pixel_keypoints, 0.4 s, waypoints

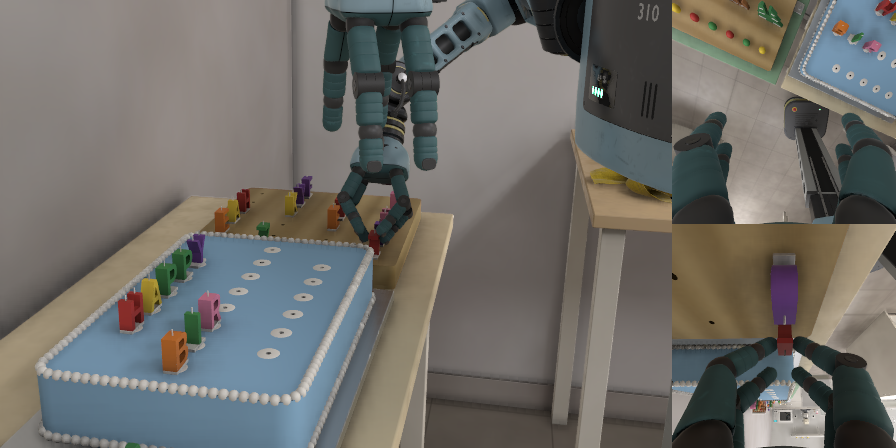R 51 8 1189, -13 95 -30, 98 7 -19, 13, tips 18 -14 131, 19 16 131, -19 16 131, -19 -16 131. L 28 -68 619, -1 95 31, -20 -31 93, 112, tips 19 66 131, 19 -66 131, -19 -66 131, -19 66 131. Base. Camera 1314, 1 -95 -31

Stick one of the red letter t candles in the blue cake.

R545392500526508500545510501t500503499i500495499m500492498r500507498 L542122500518335500562391500 B500500500
